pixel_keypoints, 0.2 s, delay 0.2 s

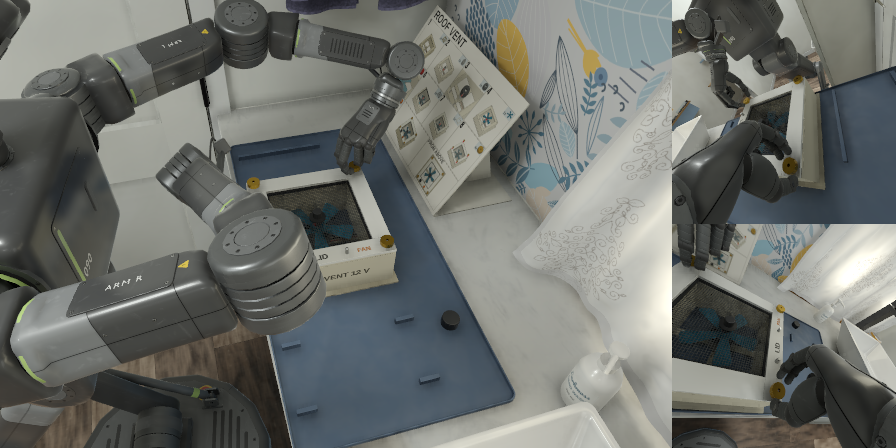R -110 60 900, -2 68 73, 99 9 -5, 29, tips 15 25 124, 24 69 125, 6 69 126, -10 41 66, -21 40 59. L 40 -128 1077, -2 68 74, 71 -51 48, 30, tips 15 -24 125, 24 -69 126, 6 -69 125, -10 -40 66, -21 -39 59. Base. Camera 822, 2 -68 -74

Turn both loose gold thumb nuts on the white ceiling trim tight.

R428478500422565483445538517t500500500i500500500m500500500r500500500l500499500 L520333500516392507519418494t500500500i500500500m500500501l500500500
